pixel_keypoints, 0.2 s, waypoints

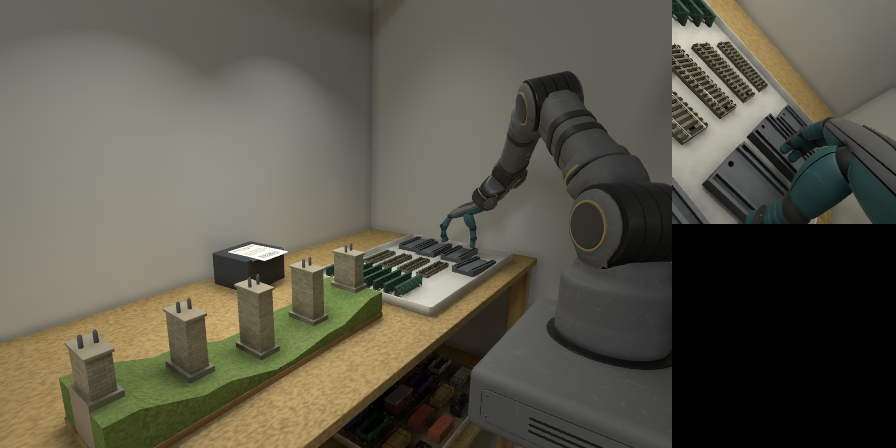R 323 44 1084, -2 97 24, -76 -17 63, 64, tips 12 1 105, 17 77 105, 3 77 105. Base. Camera 1181, -1 -97 -23

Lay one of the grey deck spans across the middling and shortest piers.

R626460508637530508608521508t500500500i500500500m500500500 B500500500
